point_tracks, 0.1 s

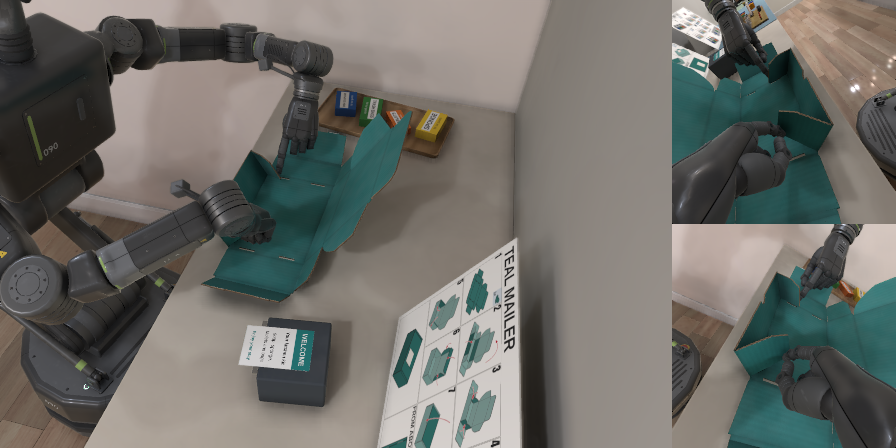R -187 44 1105, -21 70 69, 40 -58 71, 0, tips 33 78 94, 30 112 121, 6 40 64, -10 38 58, -22 38 55. L -110 -167 1319, -17 63 76, 9 -76 65, 0, tips 32 -78 95, 29 -111 121, 5 -40 64, -10 -38 59, -22 -37 54. Base. Camera 1674, 4 -70 -71
0: (246.2, 201.3, 1.023)
1: (237.7, 248.5, 1.098)
2: (242.9, 242.4, 1.112)
3: (0.033, 0.078, 0.094)
4: (0.030, 0.112, 0.121)
5: (0.006, 0.040, 0.064)
6: (-0.010, 0.038, 0.058)
7: (-0.022, 0.038, 0.055)
10: (294.4, 112.5, 1.228)
11: (289.0, 149.3, 1.326)
12: (287.7, 155.0, 1.313)
13: (0.032, -0.078, 0.095)
14: (0.029, -0.111, 0.121)
15: (0.005, -0.040, 0.064)
16: (-0.010, -0.038, 0.059)
17: (-0.022, -0.037, 0.054)
base: (0.000, 0.000, 0.000)

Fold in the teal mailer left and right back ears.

0: (249.5, 207.7, 0.997)
1: (237.3, 257.9, 1.065)
2: (242.7, 252.0, 1.081)
4: (0.029, 0.110, 0.122)
6: (-0.010, 0.038, 0.059)
10: (304.5, 104.2, 1.234)
11: (298.1, 138.0, 1.337)
12: (296.8, 144.1, 1.325)
14: (0.029, -0.110, 0.121)
